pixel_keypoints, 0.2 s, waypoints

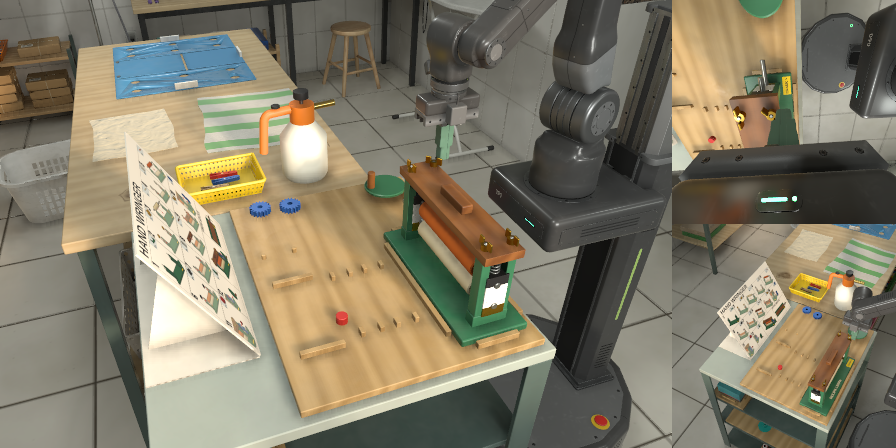R 209 -141 1112, 2 82 57, 94 -20 26, 0. Base. Camera 741, -2 -82 -57

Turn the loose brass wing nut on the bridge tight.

R613311486602400486611398486 B500500500
